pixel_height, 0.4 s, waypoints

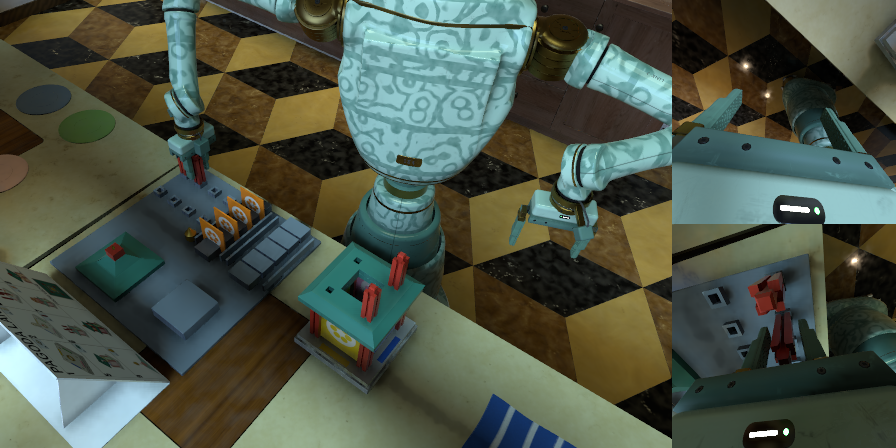R -317 944 1028, 0 100 0, 61 0 79, 40. L 450 791 675, -1 100 1, -97 -1 23, 110. Base. Camera 1009, 3 74 67, 100 -5 0

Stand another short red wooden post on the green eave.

R197168066500500500460 L543244218499500499500 B500500500
